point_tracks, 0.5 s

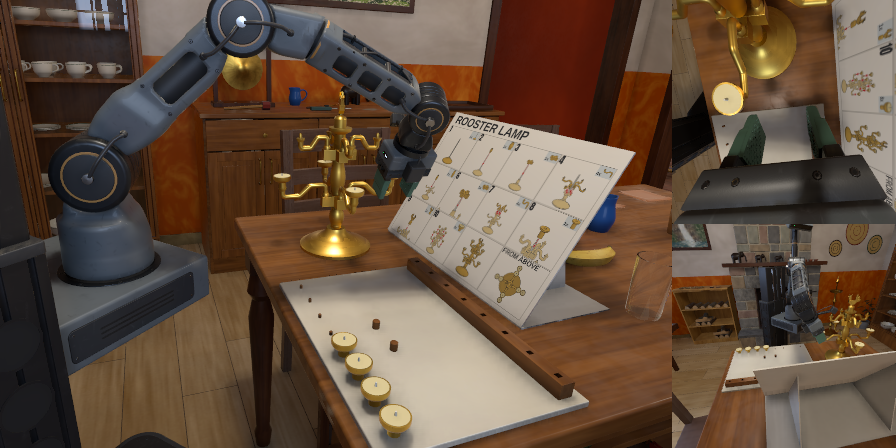R 115 -73 960, -23 68 70, 92 -9 39, 52. Base. Camera 1211, 4 -94 -35
0: (412.9, 139.0, 0.876)
1: (376.3, 187.6, 0.946)
2: (407.6, 185.6, 0.974)
base: (0.000, 0.000, 0.000)

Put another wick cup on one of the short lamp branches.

0: (396.9, 167.4, 0.786)
1: (361.8, 221.1, 0.857)
2: (398.9, 219.1, 0.877)
